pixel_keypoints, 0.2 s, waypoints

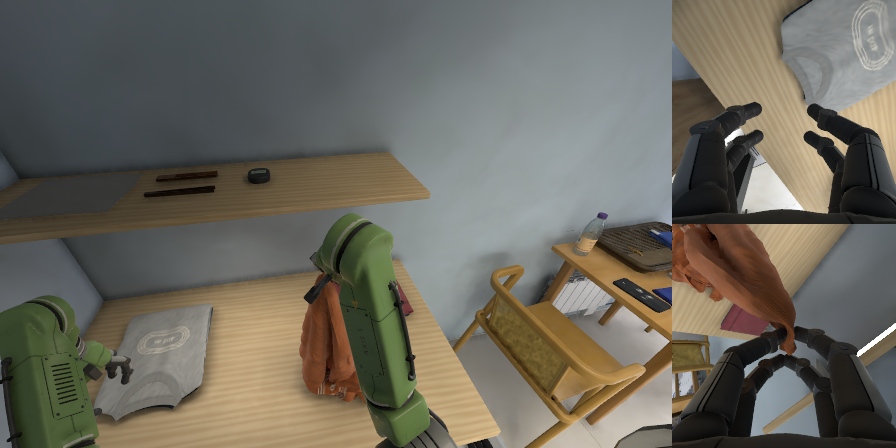R -2 93 606, -12 24 96, -75 -66 7, 1, tips 18 -2 146, 18 16 147, -18 4 147, -18 -4 147. L -501 362 610, -6 79 61, 31 -57 76, 50, tips 18 33 146, 18 -33 147, -18 -33 147, -18 33 147. Base. Head -11 34. Camera 873, 0 -82 -57

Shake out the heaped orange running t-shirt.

R485591554483600542477594541t500534474i500450462m500453458r500547458 L227716484272729491239785481t500499500i500500500m500500500r500500500 B501500500 E500501
